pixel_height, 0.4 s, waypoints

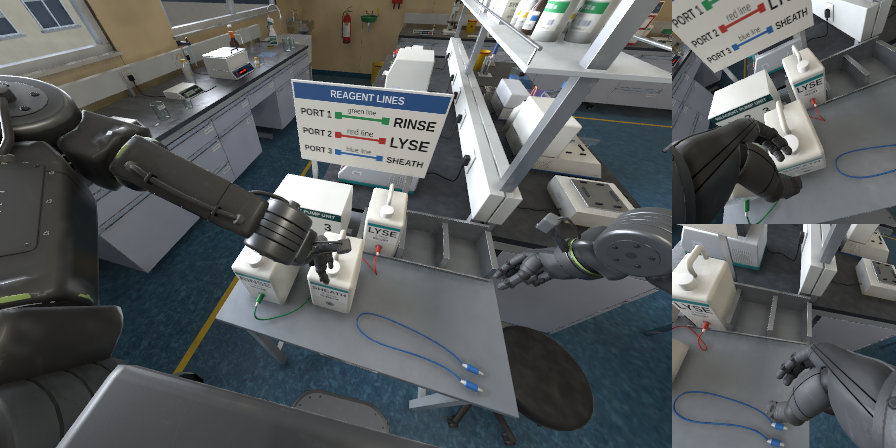R 337 416 212, -52 84 -18, 54 48 69, 28, tips 13 19 104, 20 60 106, 5 60 105, -9 34 56, -18 33 50. L -20 416 232, 22 94 -27, -3 -27 -96, 28, tips 13 -19 104, 20 -60 105, 5 -60 105, -9 -34 55, -18 -34 49. Base. Camera 688, 0 75 66, 100 0 0

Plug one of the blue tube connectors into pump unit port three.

R503280272500500500499t500500500i500501499m500500500l500500500 L326271273500500500501t500501500i500500500m500499500r500500499l500500499 B491417478
